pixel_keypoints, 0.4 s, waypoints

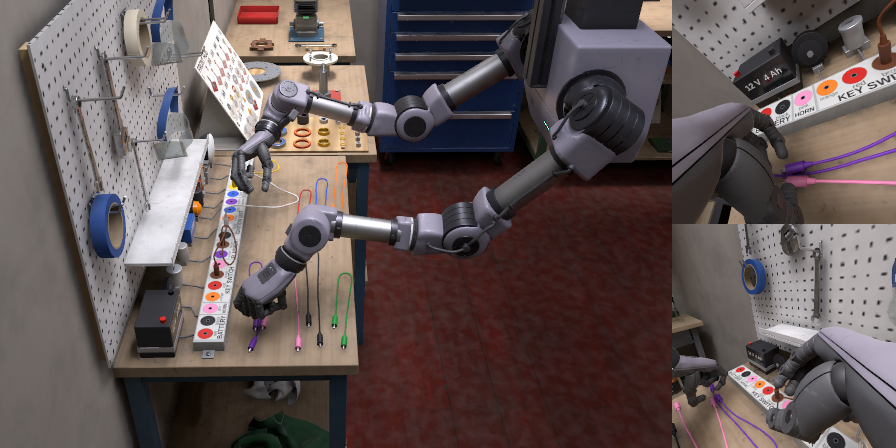R -182 -86 1592, 19 97 -17, -86 8 -50, 22, tips 15 28 124, 22 66 125, 5 65 125, -11 40 66, -27 38 60. L -153 189 1449, 0 83 56, 92 -21 32, 15, tips 16 -24 109, 23 -66 110, 5 -43 74, -11 -40 66, -27 -38 60. Base. Camera 1000, 0 -83 -56

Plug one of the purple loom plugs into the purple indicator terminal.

R411369500t500500500i500500500m500500500r500500500l499500500 L418565495428630495415637495t500498500i500502500m500500500r500500500l500500500 B500500500
